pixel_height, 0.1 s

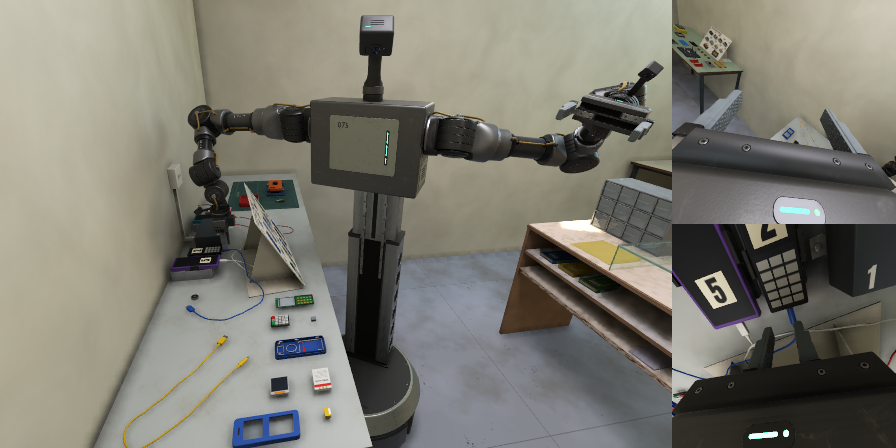R -408 616 1159, 4 100 0, -12 0 99, 29. L 478 84 647, -72 11 -68, -69 -20 70, 110. Base. Camera 696, 1 41 91, 100 -2 0

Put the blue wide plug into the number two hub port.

R226244099500517497512 L596123612 B500500500
